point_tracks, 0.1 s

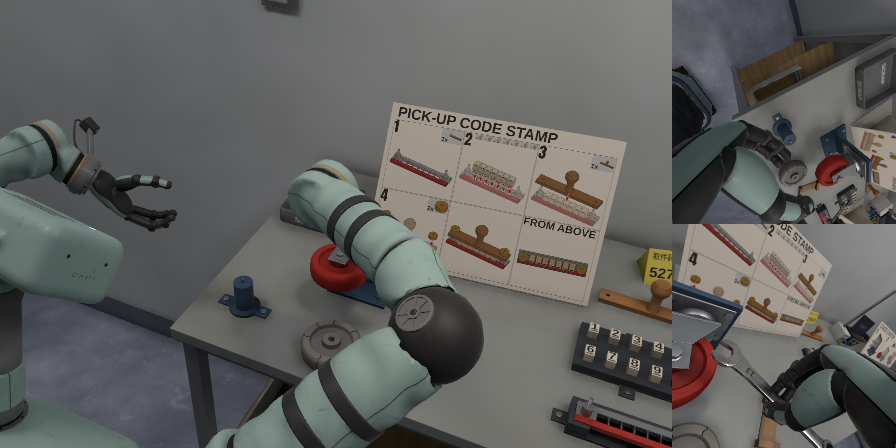R 61 73 1006, -5 78 63, 93 -19 31, 9, tips 13 29 104, 18 51 105, 3 51 105. L -271 -38 1064, 100 2 1, 3 -80 -60, 45, tips 13 -11 104, 18 -68 105, 4 -68 105. Base. Camera 1682, 3 -80 -60
0: (382.8, 208.3, 0.930)
1: (366.6, 273.0, 1.001)
2: (384.2, 268.9, 1.010)
3: (0.013, 0.029, 0.104)
4: (0.018, 0.051, 0.105)
5: (0.003, 0.051, 0.105)
10: (90.8, 197.6, 1.063)
11: (163.4, 182.6, 1.045)
12: (168.5, 215.7, 1.084)
13: (0.013, -0.011, 0.104)
14: (0.018, -0.068, 0.105)
15: (0.004, -0.068, 0.105)
base: (0.000, 0.000, 0.000)

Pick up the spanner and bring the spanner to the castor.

0: (371.4, 205.6, 0.939)
1: (358.5, 270.3, 1.009)
2: (368.9, 265.7, 1.019)
3: (0.014, 0.039, 0.101)
4: (0.018, 0.045, 0.104)
5: (0.003, 0.048, 0.104)
10: (90.8, 197.6, 1.063)
11: (163.5, 182.5, 1.045)
12: (168.6, 215.8, 1.084)
13: (0.014, -0.011, 0.104)
